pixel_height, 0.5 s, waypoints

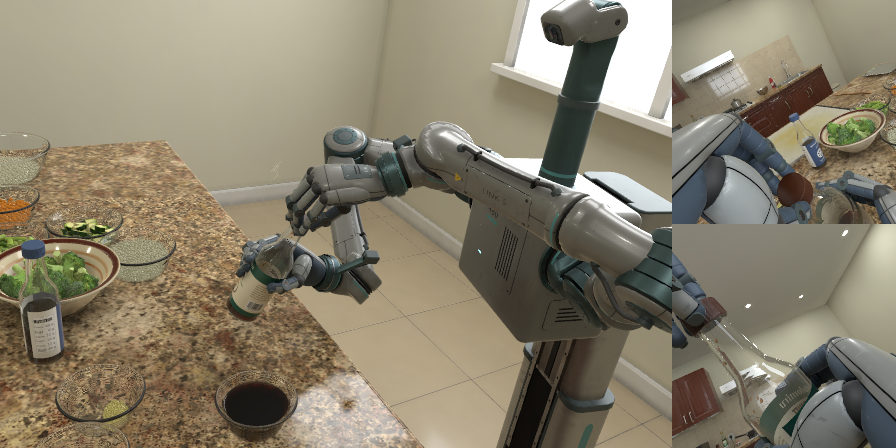R -62 502 820, -47 -2 -88, -74 -54 41, 38, tips 16 18 122, 21 75 123, 4 68 120, -13 70 119, -28 72 107. L -3 405 820, -44 89 13, 88 40 25, 19, tips 19 -29 122, 20 -67 123, 4 -60 121, -12 -60 120, -28 -62 108. Camera 658, 5 44 90, 99 -11 0

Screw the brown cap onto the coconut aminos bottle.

R260271157501499500477t500529492i500482497m500494499r500497500l501497500 L304219253500502500486t490473488i500523494m501508497r500500500l500500500
